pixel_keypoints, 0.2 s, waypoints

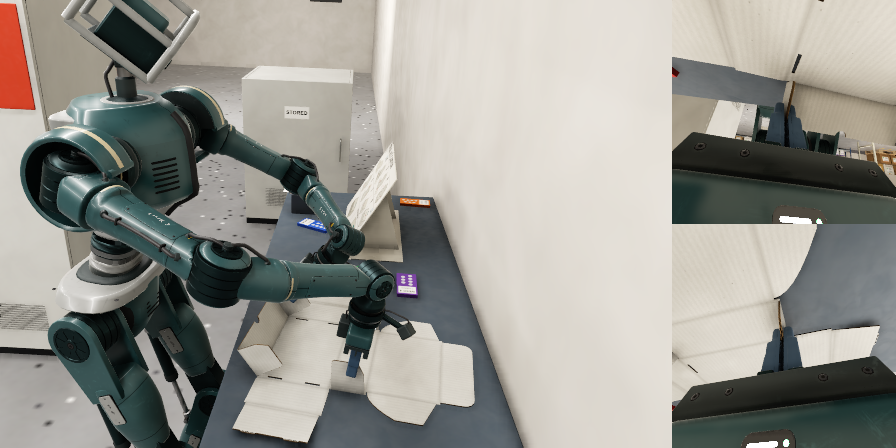R 33 290 1069, -17 89 41, -19 38 -90, 2. L -102 175 1305, -62 66 41, -19 38 -91, 2. Base. Camera 753, 4 -92 -40

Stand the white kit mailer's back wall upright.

R527641500516711498514718503 L499576504461614504464610499
